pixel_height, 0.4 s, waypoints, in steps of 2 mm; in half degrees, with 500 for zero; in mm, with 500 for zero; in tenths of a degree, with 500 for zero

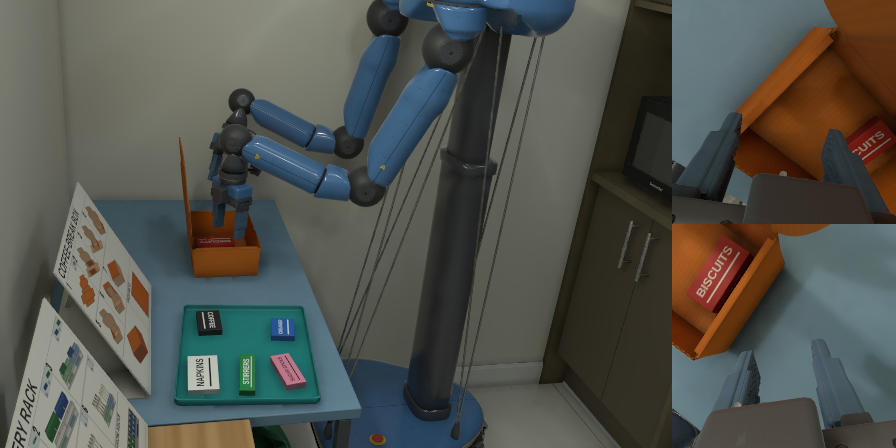R -259 711 1890, -19 90 -40, -86 5 51, 44. L -195 726 1599, -4 100 1, -74 -4 67, 67. Base. Camera 1648, 4 40 92, 100 -9 0

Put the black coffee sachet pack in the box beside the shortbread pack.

R219178468 L226249457499447500507 B500500500
